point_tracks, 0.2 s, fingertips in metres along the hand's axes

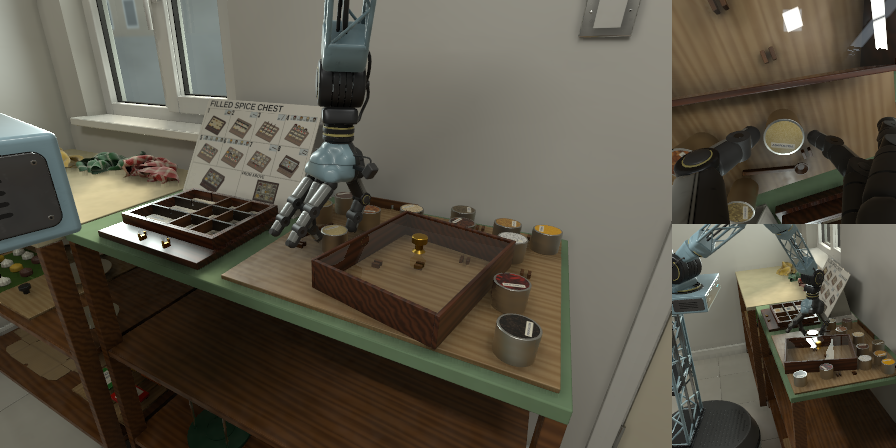R -2 6 789, -4 93 37, -80 20 -57, 64, tips 0 -45 176, 30 120 161, 0 42 178, -30 121 161. Base. Camera 381, 0 -92 -40
0: (336.1, 168.8, 0.744)
1: (349.6, 221.9, 0.812)
2: (317.1, 230.1, 0.765)
3 thumb: (0.000, -0.045, 0.176)
4 index: (0.030, 0.120, 0.161)
5 middle: (0.000, 0.042, 0.178)
6 ring: (-0.030, 0.121, 0.161)
base: (0.000, 0.000, 0.000)

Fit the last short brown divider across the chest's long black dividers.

0: (336.1, 162.3, 0.739)
1: (349.7, 216.3, 0.807)
2: (317.1, 224.2, 0.760)
3 thumb: (0.000, -0.044, 0.176)
4 index: (0.030, 0.123, 0.158)
6 ring: (-0.030, 0.124, 0.157)
